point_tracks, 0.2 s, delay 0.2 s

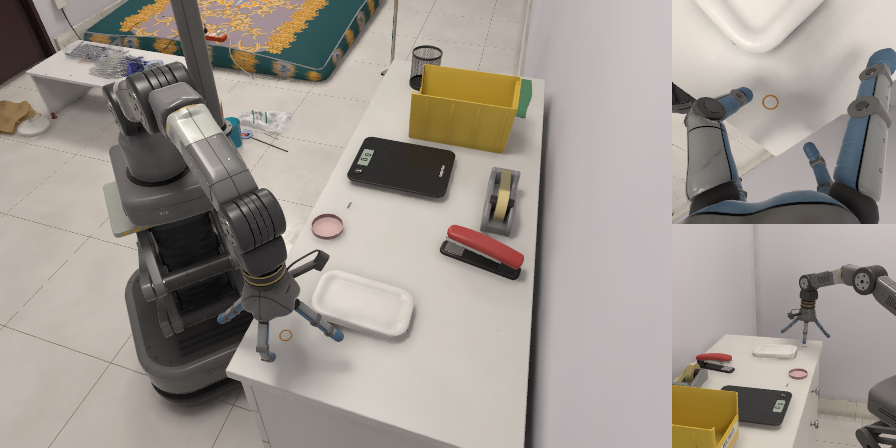R -88 168 737, 7 76 65, -23 65 -73, 81, tips 0 -51 123, 95 0 110, 0 43 122, -95 0 110. Camera 683, -2 -70 -71
0: (265.9, 278.4, 0.659)
1: (288.5, 305.5, 0.774)
2: (268.2, 358.1, 0.700)
3: (0.000, -0.051, 0.123)
4: (0.095, 0.000, 0.110)
5: (0.000, 0.043, 0.122)
6: (-0.095, 0.000, 0.110)

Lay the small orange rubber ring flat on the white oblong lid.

0: (272.8, 284.0, 0.673)
1: (289.0, 313.3, 0.780)
2: (274.3, 349.7, 0.732)
3: (0.000, -0.038, 0.119)
4: (0.097, 0.000, 0.109)
5: (0.000, 0.023, 0.112)
6: (-0.097, 0.000, 0.109)
